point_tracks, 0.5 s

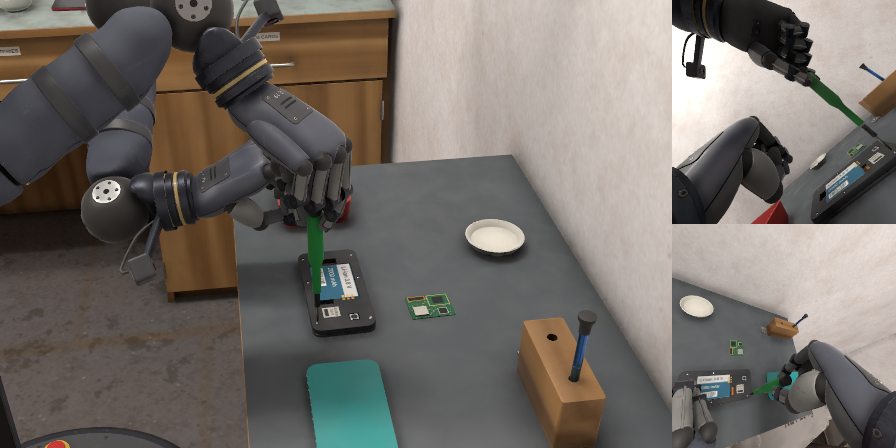R -22 -7 845, 3 86 51, 90 20 -39, 2, tips 17 35 124, 17 59 125, 6 45 63, -10 43 56, -22 42 50. L -20 -19 977, 85 30 43, -50 68 53, 0, tips 21 -44 80, 18 -48 125, 6 -43 74, -10 -40 67, -22 -39 60. Base. Camera 1489, -1 -83 -56
0: (307.4, 99.4, 0.784)
1: (302.3, 213.6, 0.849)
2: (322.9, 218.2, 0.841)
3: (0.017, 0.035, 0.124)
4: (0.017, 0.059, 0.125)
5: (0.006, 0.045, 0.063)
6: (-0.010, 0.043, 0.056)
7: (-0.022, 0.042, 0.050)
10: (218.5, 171.4, 0.926)
11: (312.5, 212.5, 0.982)
12: (321.3, 200.1, 0.971)
13: (0.021, -0.044, 0.080)
14: (0.018, -0.048, 0.125)
15: (0.006, -0.043, 0.074)
16: (-0.010, -0.040, 0.067)
17: (-0.022, -0.039, 0.060)
base: (0.000, 0.000, 0.000)

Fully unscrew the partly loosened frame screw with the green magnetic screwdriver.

0: (306.5, 102.6, 0.785)
1: (302.6, 216.6, 0.850)
2: (321.1, 220.8, 0.842)
3: (0.020, 0.057, 0.115)
4: (0.020, 0.036, 0.115)
6: (-0.011, 0.042, 0.056)
10: (218.7, 171.5, 0.925)
11: (312.6, 212.7, 0.982)
12: (321.4, 200.2, 0.971)
14: (0.017, -0.048, 0.124)
15: (0.006, -0.043, 0.075)
